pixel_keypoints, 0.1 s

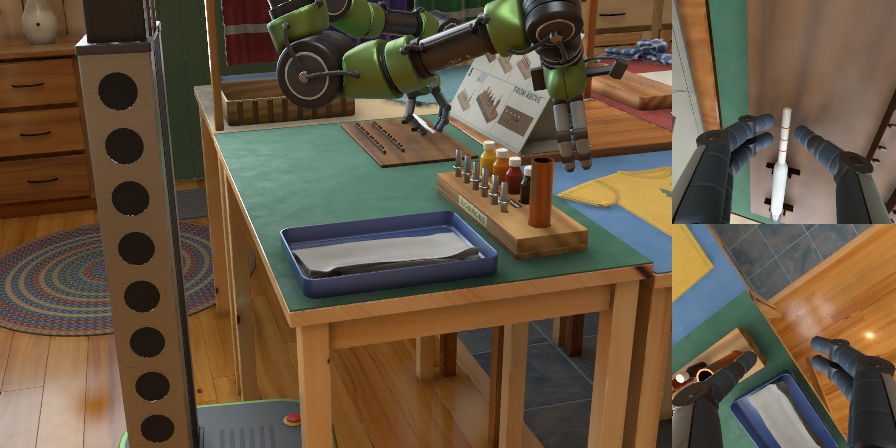R 353 -107 1278, 25 90 36, -25 42 -87, 59, tips 0 -39 145, 12 37 146, -12 38 146. L 229 -235 2120, 23 89 40, -94 30 -13, 21, tips 0 20 146, 12 -19 146, -12 -19 147. Base. Camera 1389, -3 -93 -36

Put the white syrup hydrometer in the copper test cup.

R726272500738375501738405498t500500500i500500500m500500500 L583284500586357500600352500t500494500i500504500m500505500 B500500500
